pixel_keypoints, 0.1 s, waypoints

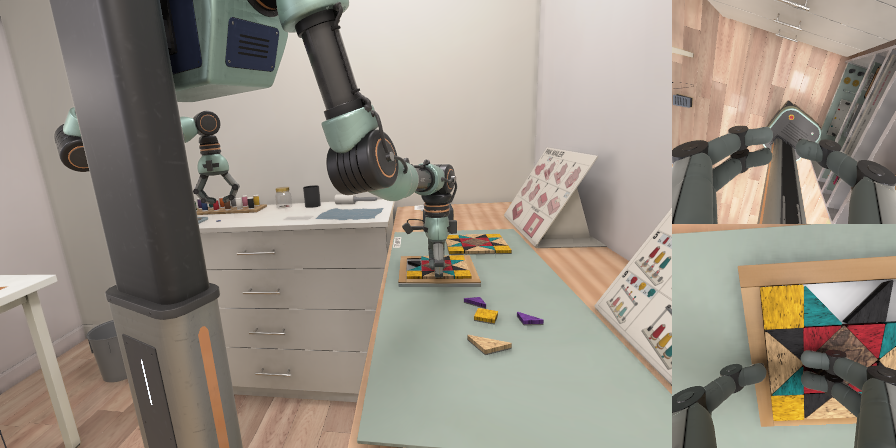R 254 121 947, 8 97 23, 20 -24 95, 33, tips 0 -26 129, 12 24 131, -12 24 131. L -354 -63 1150, 9 97 24, 100 -9 0, 22, tips 0 20 130, 12 -19 131, -12 -19 130. Base. Camera 390, -8 -97 -24

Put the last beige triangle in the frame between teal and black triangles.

R599498497601575493599561501t500498500i500502499m500502499 L377409499392467499376469499i500500500m500500500 B500500500
